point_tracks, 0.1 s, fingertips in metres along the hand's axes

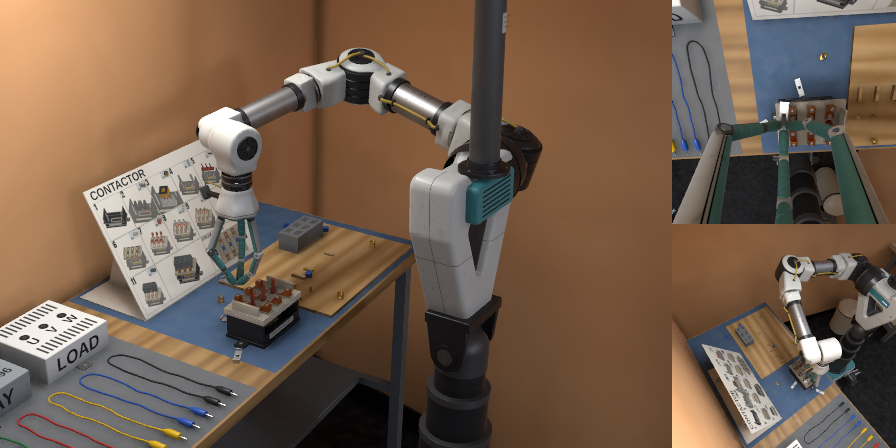R -197 111 1958, -3 91 42, 90 -16 41, 4, tips 0 -10 198, 7 5 199, -6 3 199. Base. Camera 1886, 2 -91 -42
0: (236.5, 224.0, 1.907)
1: (231.7, 279.0, 1.953)
2: (243.0, 276.8, 1.963)
3 thumb: (0.000, -0.010, 0.198)
4 index: (0.007, 0.005, 0.199)
5 middle: (-0.006, 0.003, 0.199)
base: (0.000, 0.000, 0.000)

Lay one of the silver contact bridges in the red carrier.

0: (256.4, 227.6, 1.906)
1: (251.3, 282.9, 1.950)
2: (263.1, 280.1, 1.962)
3 thumb: (0.000, 0.002, 0.193)
4 index: (-0.011, -0.007, 0.190)
5 middle: (0.012, -0.006, 0.191)
